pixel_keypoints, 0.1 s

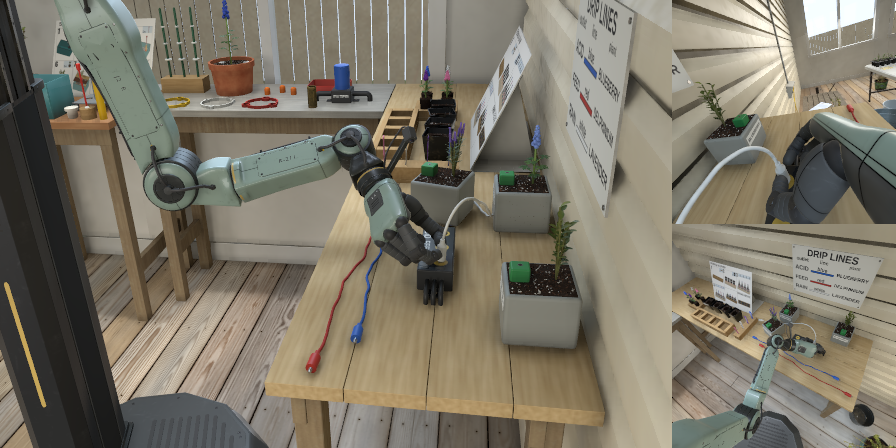R 178 52 1080, 75 66 4, -33 42 -84, 10, tips 24 35 128, 24 75 131, 8 53 78, -14 51 68. Base. Camera 1385, -5 -90 -43

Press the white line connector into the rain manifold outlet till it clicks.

R551474500605539498602550502t499501500i500500500m500500507r500499507 B500500500
